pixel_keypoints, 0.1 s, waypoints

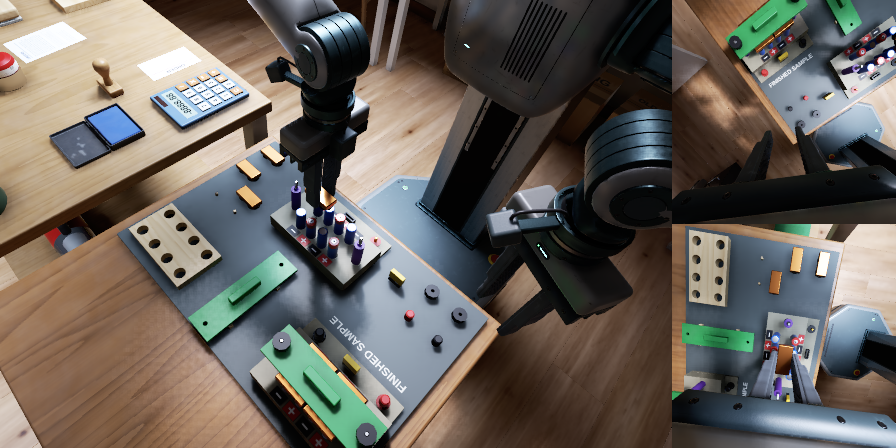R -25 -51 673, -8 56 82, 71 -55 44, 25. L 208 107 513, -8 57 82, -30 -80 52, 42. Camera 662, 8 -57 -82

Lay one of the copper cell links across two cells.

R499420478488499488497488472 L708554500649591500673657500
